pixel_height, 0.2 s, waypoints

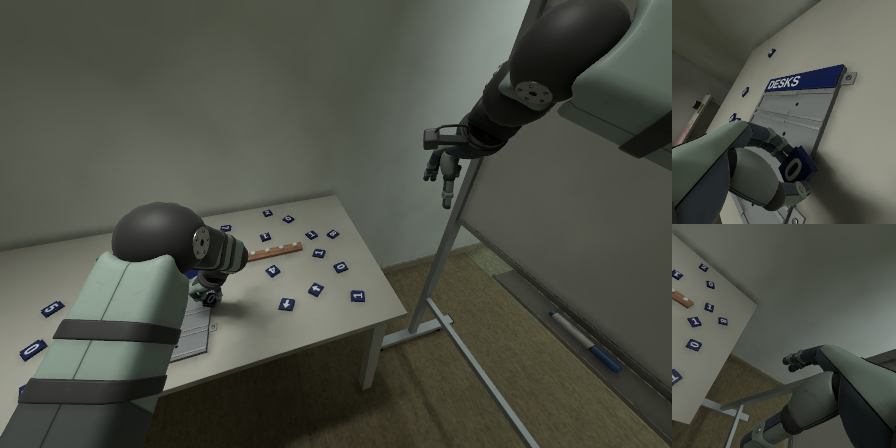R 190 223 387, 0 100 0, 3 0 100, 81, tips 13 -11 103, 20 89 104, 5 90 105, -9 34 55. L -360 588 401, 0 100 0, 99 0 -12, 32, tips 13 -16 104, 20 -61 105, 6 -61 105, -8 -35 48. Base. Camera 643, 0 62 78, 100 0 0

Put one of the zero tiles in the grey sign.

R437188420500500500500t500500500i500500500m500500500r500500500 L195307058500467500485t501485497i499508498m500508498r500500500
